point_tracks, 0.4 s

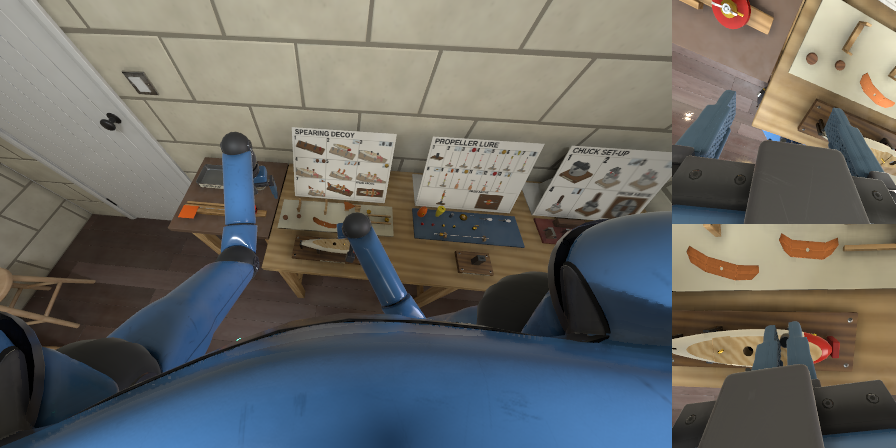R 48 32 827, -3 12 99, 100 -7 4, 12. L -270 -102 804, 0 49 87, 99 -13 7, 94. Camera 863, 0 -49 -87
0: (351.6, 228.7, 0.708)
1: (343.9, 232.1, 0.826)
2: (352.4, 231.4, 0.828)
10: (248.5, 171.6, 0.700)
11: (275.8, 192.7, 0.808)
12: (243.6, 196.5, 0.800)

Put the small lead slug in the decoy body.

0: (335.9, 235.5, 0.713)
1: (331.7, 238.1, 0.832)
2: (337.1, 237.5, 0.833)
10: (248.5, 171.6, 0.700)
11: (275.8, 192.7, 0.809)
12: (243.6, 196.5, 0.800)
